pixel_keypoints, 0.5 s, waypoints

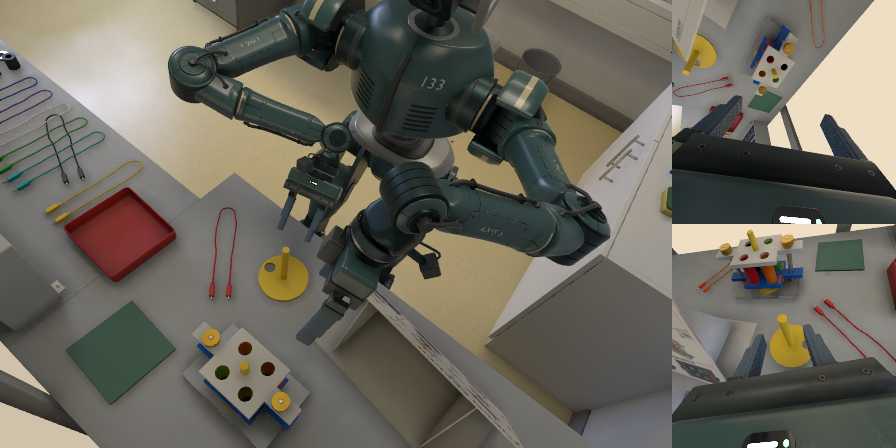R -85 13 918, -40 91 8, -91 -41 10, 52. L -23 103 590, -51 63 59, -21 57 -79, 110. Base. Camera 941, 14 -53 -83

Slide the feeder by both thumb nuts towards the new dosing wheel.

R481430500474518500444497500 L528600578511712652510589582 B500500500
